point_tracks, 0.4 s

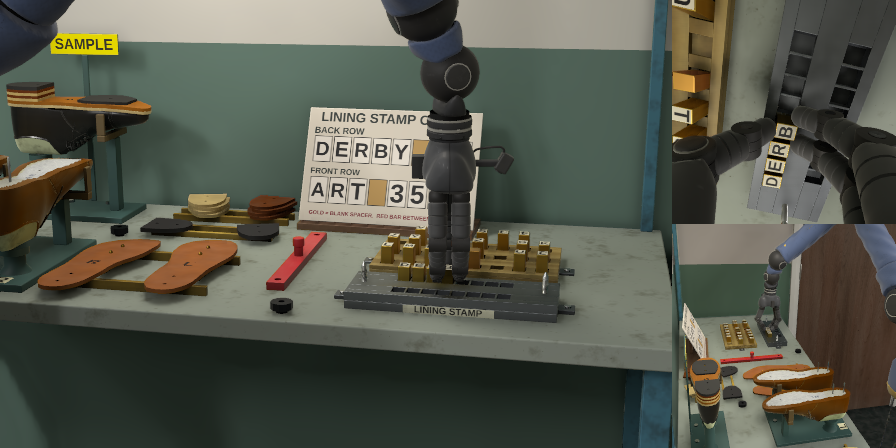R 154 54 1538, 2 95 30, -8 30 -95, 13, tips 0 -19 176, 15 16 177, -15 17 178. Base. Camera 1294, -1 -97 -25
0: (448.0, 177.7, 1.502)
1: (446.9, 258.1, 1.553)
2: (447.4, 266.1, 1.522)
3: (0.000, -0.019, 0.176)
4: (0.015, 0.016, 0.177)
5: (-0.015, 0.017, 0.178)
base: (0.000, 0.000, 0.000)

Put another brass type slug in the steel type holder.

0: (448.7, 172.1, 1.503)
1: (447.1, 253.0, 1.555)
2: (447.6, 261.9, 1.516)
3: (0.000, -0.022, 0.176)
4: (0.015, 0.020, 0.177)
5: (-0.015, 0.021, 0.178)
